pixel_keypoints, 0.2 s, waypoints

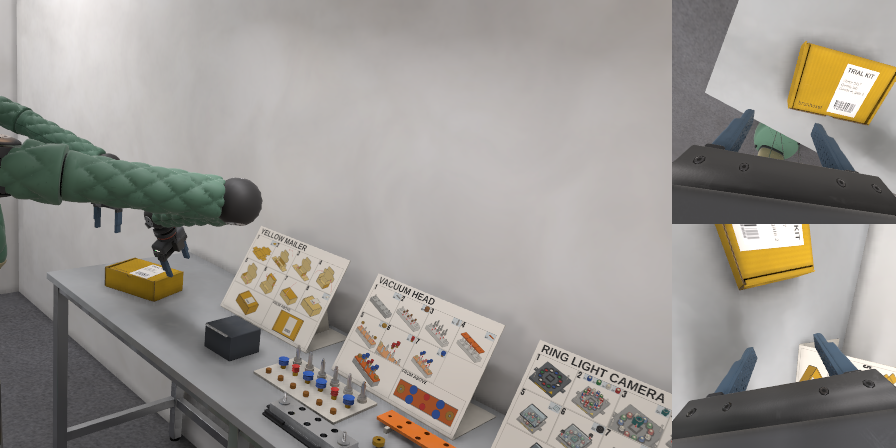R -507 128 2128, 12 76 63, 44 -61 66, 80. L -780 9 2264, -10 96 25, 89 20 -41, 80. Base. Camera 1704, 11 -96 -25

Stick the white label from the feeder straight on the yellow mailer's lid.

R338512500337570497356542499 L270447501280503501259494501 B500500500
